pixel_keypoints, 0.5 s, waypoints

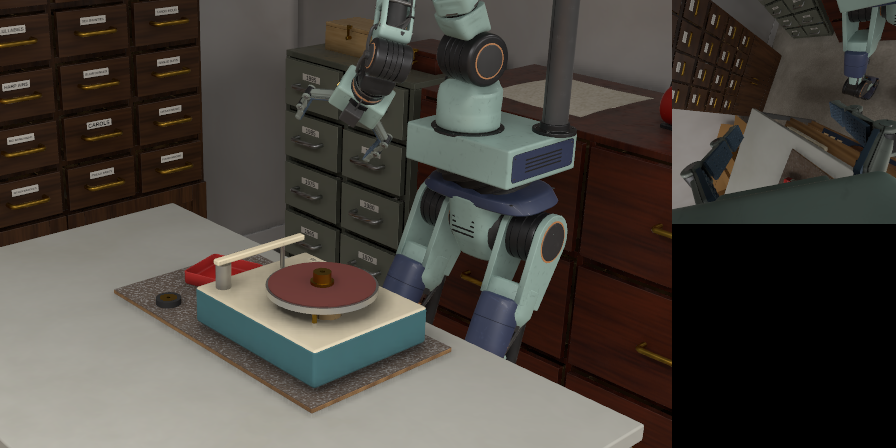R -4 -168 2084, -33 38 86, 85 52 9, 138. Base. Camera 828, 2 -93 -36

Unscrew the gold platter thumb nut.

R504355462489367486510468437 B500500500
